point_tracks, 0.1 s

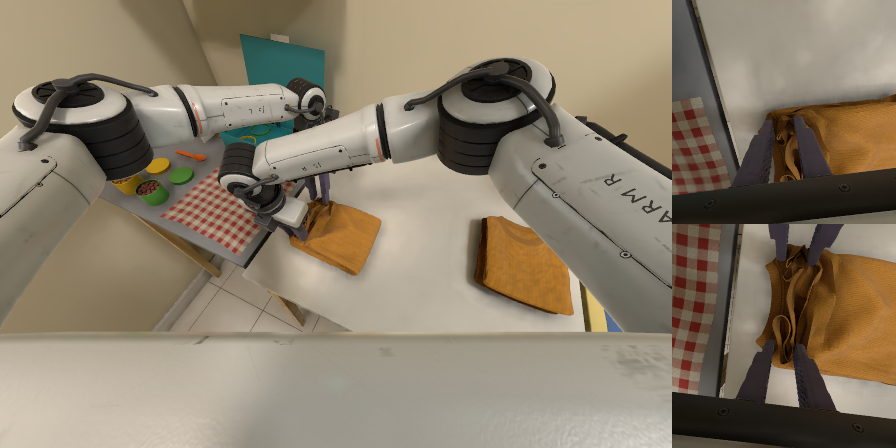R -99 22 562, 14 39 91, 90 33 -27, 27. L -46 -76 625, 5 61 79, 90 31 -29, 27. Base. Head 0 57. Camera 1322, 0 -54 -84
0: (278.0, 210.7, 0.453)
1: (287.8, 228.5, 0.569)
2: (303.8, 234.8, 0.556)
10: (313.3, 160.0, 0.529)
11: (326.2, 198.1, 0.618)
12: (311.3, 193.4, 0.631)
base: (0.000, 0.000, 0.000)
head: (0.000, 0.999)

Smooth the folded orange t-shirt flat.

0: (276.5, 209.8, 0.455)
1: (284.8, 227.1, 0.571)
2: (301.8, 234.0, 0.559)
10: (311.8, 159.7, 0.529)
11: (324.3, 197.6, 0.619)
12: (308.4, 192.3, 0.633)
